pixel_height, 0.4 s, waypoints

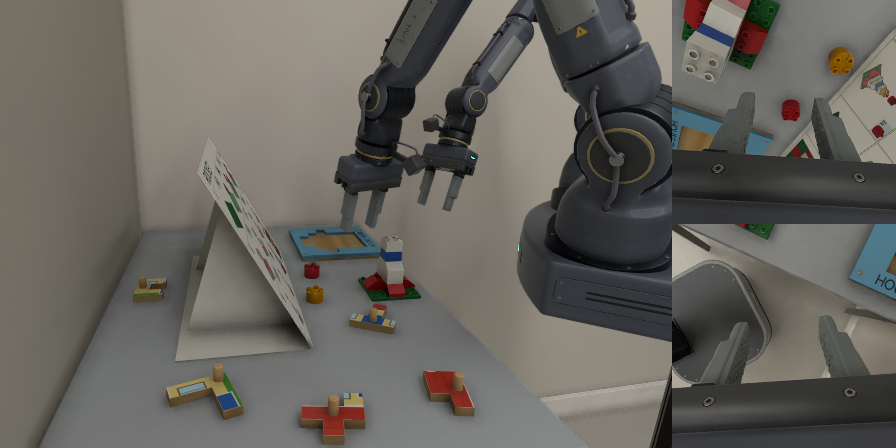R 223 223 972, -25 94 -23, -67 0 74, 56. L 50 224 792, -13 97 19, -81 0 -58, 47. Base. Camera 367, 1 28 96, 100 -4 0

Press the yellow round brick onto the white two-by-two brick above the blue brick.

R434201144 L322262073505445507500
